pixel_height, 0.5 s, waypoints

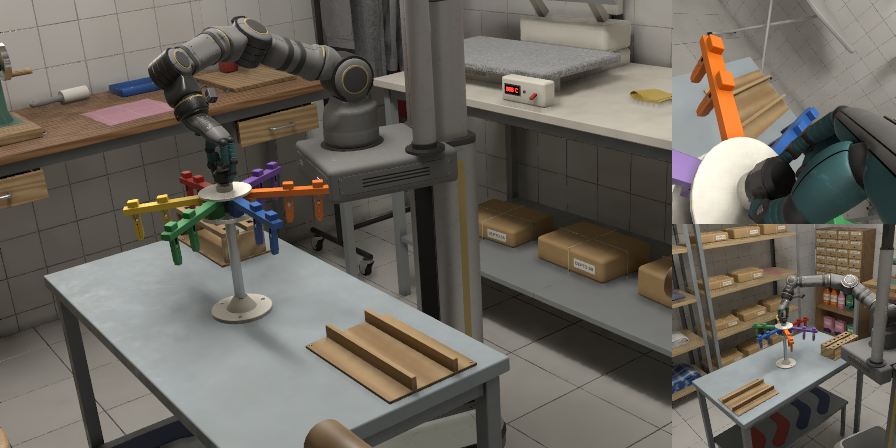R -255 494 1631, 0 100 0, 68 0 -74, 21, tips 13 16 104, 12 63 105, 5 36 62. Base. Camera 775, -3 35 94, 100 9 0

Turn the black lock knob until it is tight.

R222173281500552501482t501514497i502485497m500500497 B500500500
